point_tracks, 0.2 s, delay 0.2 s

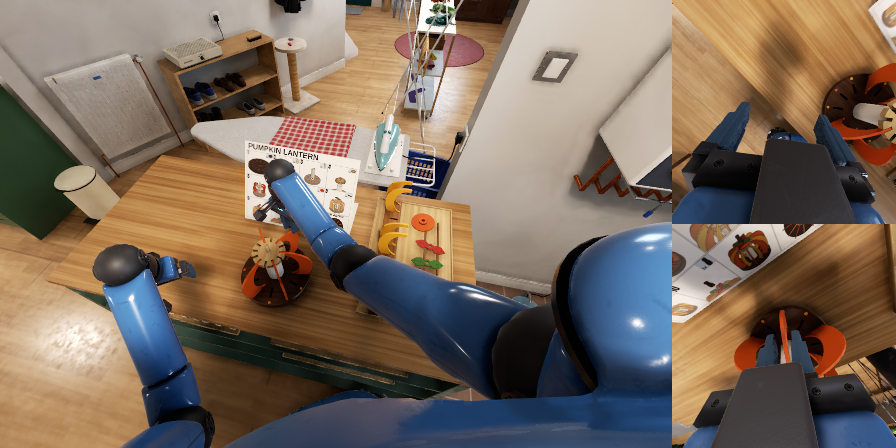R -141 7 885, 0 60 80, 83 44 -34, 22. L -422 141 713, -16 30 94, 92 -31 26, 94. Base. Camera 1740, 0 -60 -80
0: (284.8, 199.9, 0.789)
1: (285.3, 222.3, 0.892)
2: (295.7, 228.2, 0.878)
10: (147.3, 271.8, 0.600)
11: (192.9, 270.5, 0.727)
12: (145.0, 286.6, 0.698)
base: (0.000, 0.000, 0.000)

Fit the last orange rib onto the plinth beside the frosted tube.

0: (305.9, 198.8, 0.753)
1: (304.1, 219.8, 0.861)
2: (315.5, 225.9, 0.848)
10: (191.2, 269.5, 0.608)
11: (224.9, 278.0, 0.724)
12: (195.2, 278.3, 0.718)
